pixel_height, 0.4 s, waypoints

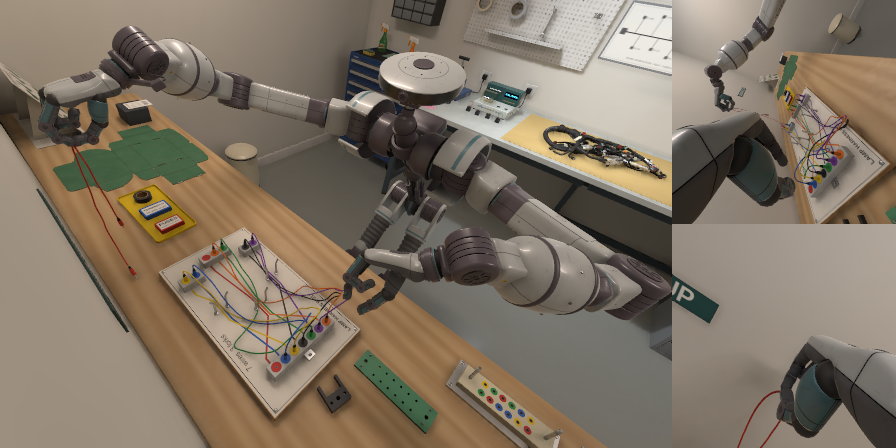R -533 375 598, -29 91 -30, -62 -42 -66, 0, tips 24 51 134, 28 65 136, 9 56 78. L 106 554 374, -48 80 -36, 72 13 -68, 10, tips 21 -36 153, 23 -79 155, 9 -54 93. Base. Camera 777, 7 67 74, 99 -11 0

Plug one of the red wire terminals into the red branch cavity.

R066137407500500500500t504522485i505479485m500500501 L355299223t500500500i500499500m500500500 B500500500
